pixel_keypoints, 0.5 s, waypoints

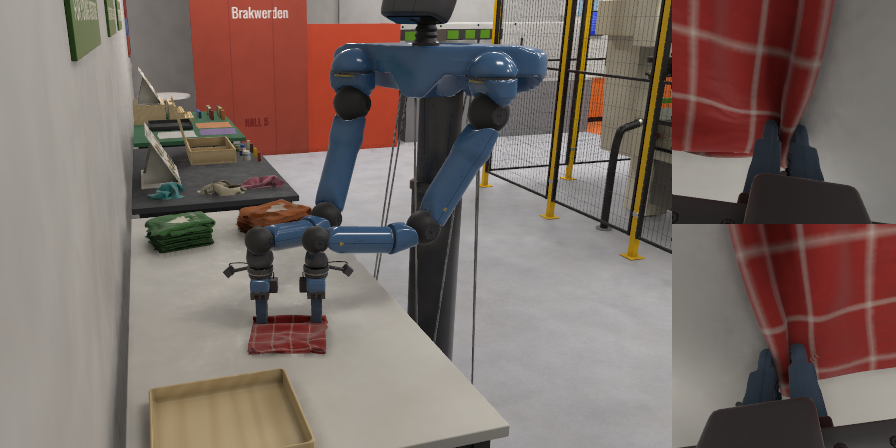R -203 258 1733, 1 96 28, 2 28 -96, 13. L -53 257 1738, 0 96 27, -2 -27 96, 11. Base. Camera 800, 0 -95 -31

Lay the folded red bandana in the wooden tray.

R424571499426630496425636500 L479571498480631495480635499 B500500500
